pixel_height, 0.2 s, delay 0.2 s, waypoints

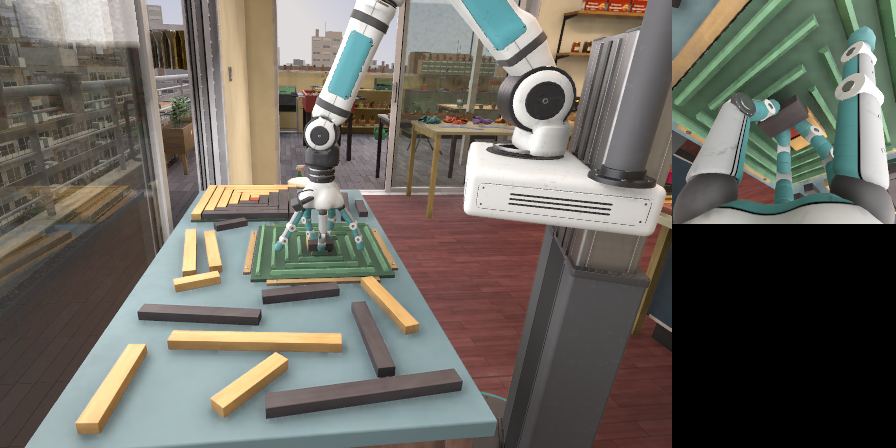R -25 380 879, 0 100 1, -12 -1 99, 24, tips 0 -22 146, 98 -32 141, 12 16 146, -11 15 146, -89 -29 145. Base. Camera 424, 1 36 93, 100 -3 0

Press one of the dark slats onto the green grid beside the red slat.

R319242040500500500485t500505498i502499499m501497499r499497499l500500500 B500500500
